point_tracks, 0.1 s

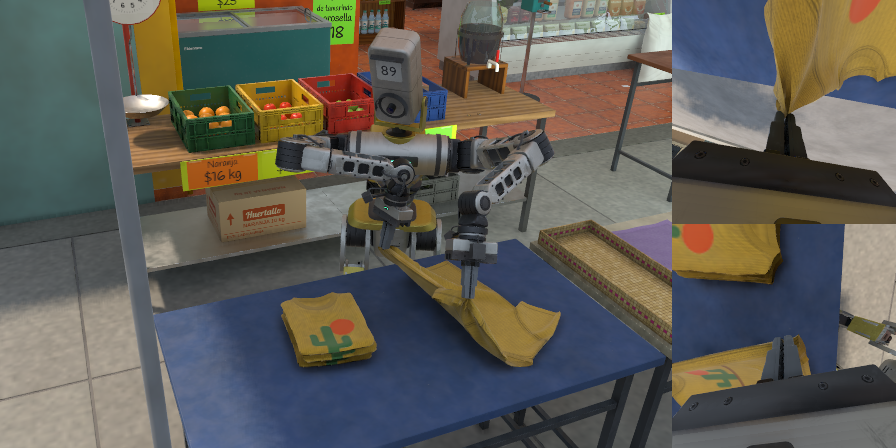R 134 54 1825, -19 92 35, -53 -40 75, 3. L 304 159 1534, -9 99 -9, 97 11 22, 3. Base. Camera 1091, 2 -88 -48
0: (393.6, 202.0, 1.782)
1: (386.4, 244.4, 1.816)
2: (381.5, 240.9, 1.834)
10: (470.9, 240.4, 1.545)
11: (471.7, 292.6, 1.537)
12: (462.6, 291.7, 1.532)
base: (0.000, 0.000, 0.000)

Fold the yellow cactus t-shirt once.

0: (394.1, 194.3, 1.772)
1: (386.6, 236.9, 1.806)
2: (382.3, 233.9, 1.821)
10: (472.0, 232.0, 1.535)
11: (472.8, 284.5, 1.526)
12: (463.7, 283.6, 1.521)
